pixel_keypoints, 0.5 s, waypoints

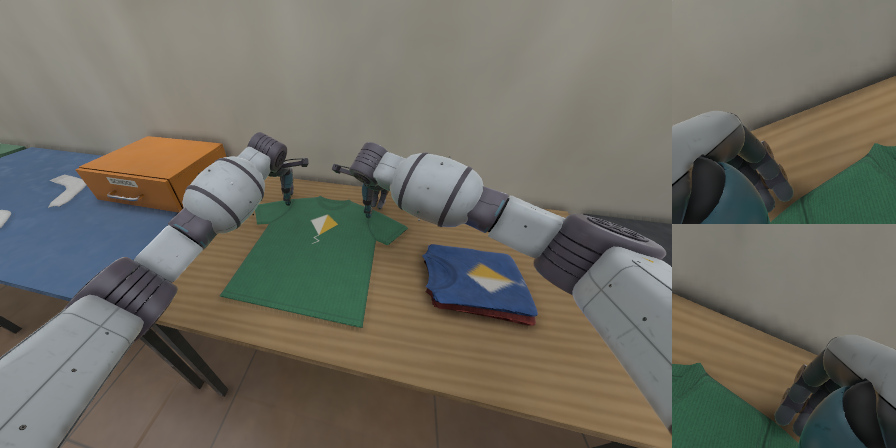R 127 -56 842, 1 75 66, 50 -57 65, 41, tips 22 27 153, 30 89 154, 6 89 154. L -176 -105 895, 1 76 66, 11 65 -75, 42, tips 21 -27 153, 30 -89 154, 6 -89 154. Base. Head -3 40. Camera 1338, 0 -77 -64

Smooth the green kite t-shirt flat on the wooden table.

R538436513532486517538475508t500500500i500500500m500500500 L448419512452468518452456508t500500499i500499500 B500500500 E501500
